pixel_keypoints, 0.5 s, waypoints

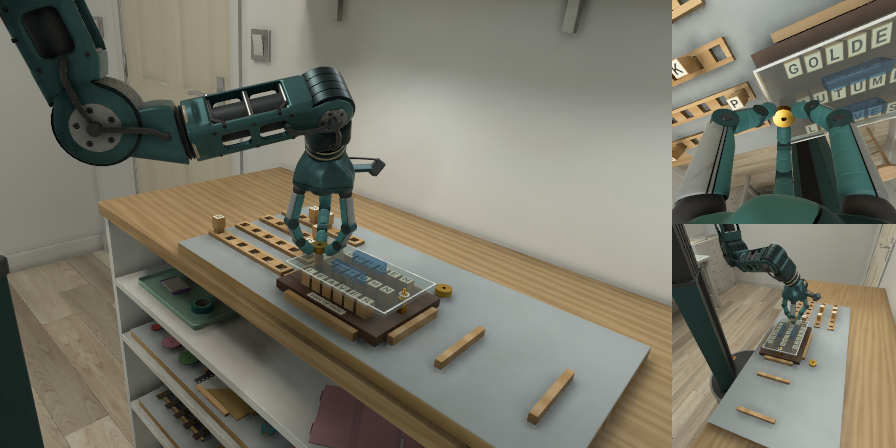R -25 31 766, -7 93 37, -7 37 -93, 22, tips 0 -19 152, 16 9 152, -17 10 153. Base. Camera 402, 6 -93 -37

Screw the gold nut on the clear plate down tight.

R487417500494521496473532506t500499500i501501500m499501500 B500500500
